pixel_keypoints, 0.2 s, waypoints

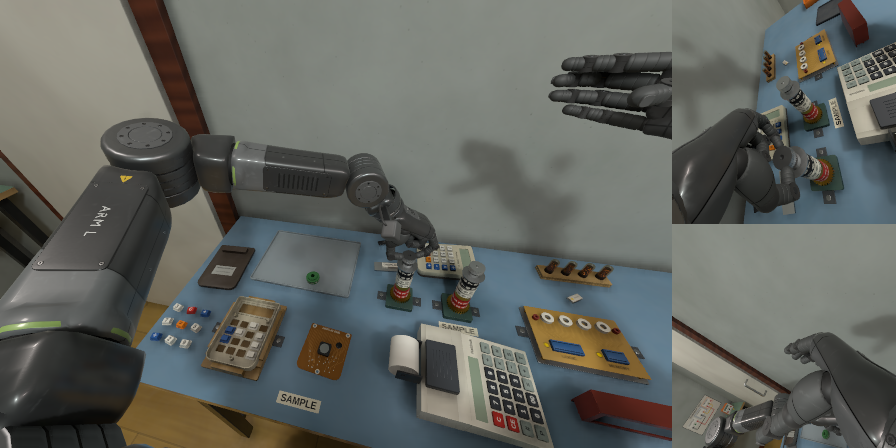R 264 -141 252, -98 -7 16, 17 -64 75, 96, tips 15 -12 123, 21 106 124, 4 106 125, -13 107 122, -28 104 102. L 156 75 548, 2 76 65, -99 10 -9, 14, tips 17 -27 107, 17 -66 108, 6 -45 63, -10 -43 56, -22 -42 51. Camera 568, -2 -76 -65

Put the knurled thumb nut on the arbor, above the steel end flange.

R888283499807310500733270500 L582485499566547510575553489t500489495i502513493m500501500r500500500l500500500
